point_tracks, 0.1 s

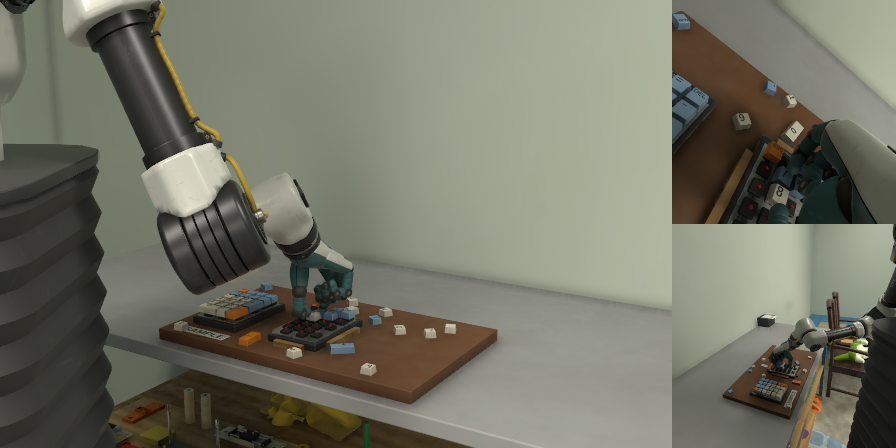R -31 141 1347, 1 97 23, 56 -19 81, 16, tips 17 26 107, 17 72 107, 6 43 74, -10 40 66, -22 39 59. Base. Camera 485, -1 -97 -22
0: (313.9, 239.0, 1.320)
1: (307.9, 318.0, 1.333)
2: (321.5, 311.5, 1.362)
3: (0.017, 0.026, 0.107)
4: (0.017, 0.072, 0.107)
5: (0.006, 0.043, 0.074)
6: (-0.010, 0.040, 0.066)
7: (-0.022, 0.039, 0.059)
base: (0.000, 0.000, 0.000)

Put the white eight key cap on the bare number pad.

0: (313.9, 236.9, 1.319)
1: (308.0, 315.8, 1.332)
2: (321.3, 309.5, 1.361)
3: (0.017, 0.026, 0.106)
4: (0.017, 0.069, 0.108)
6: (-0.010, 0.041, 0.066)
7: (-0.021, 0.039, 0.059)
